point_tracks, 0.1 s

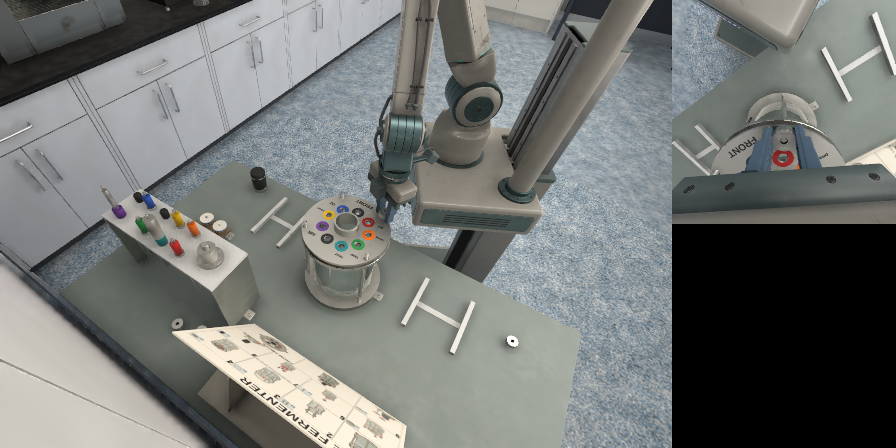R 115 -26 807, -4 64 77, 48 68 -55, 25. Base. Camera 840, 3 -64 -77
0: (392.4, 173.6, 0.715)
1: (378.6, 205.7, 0.819)
2: (389.3, 218.5, 0.795)
base: (0.000, 0.000, 0.000)

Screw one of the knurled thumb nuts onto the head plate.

0: (392.5, 174.1, 0.714)
1: (381.5, 206.3, 0.819)
2: (386.5, 218.6, 0.794)
